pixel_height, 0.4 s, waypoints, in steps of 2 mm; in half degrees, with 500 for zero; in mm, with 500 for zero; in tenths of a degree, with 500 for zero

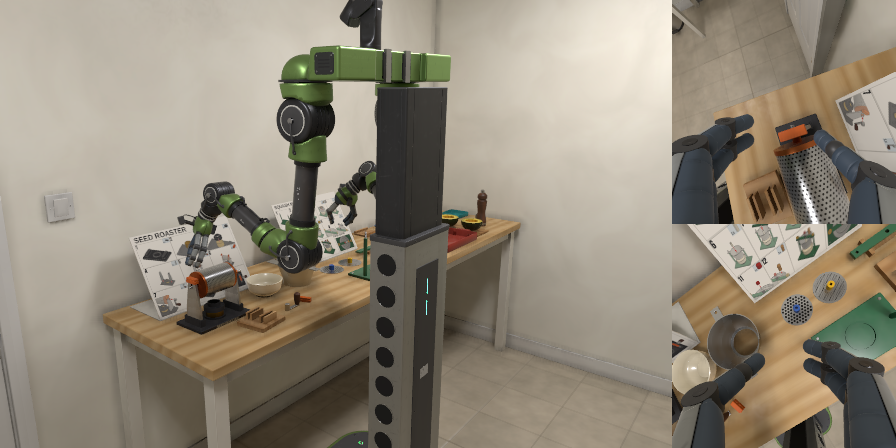R 11 512 2091, -24 91 34, 92 11 37, 41, tips 0 -30 145, 12 29 147, -12 29 147. L -459 533 1644, -28 89 -37, -46 22 86, 65, tips 0 42 146, 12 -41 147, -12 -40 147. Base. Camera 1560, 0 24 97, 100 0 0

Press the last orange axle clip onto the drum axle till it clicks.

R338220524500500500501t500500500i500500500m500500500 L200254524465550505501t500500500i500500500m500500500 B500500500
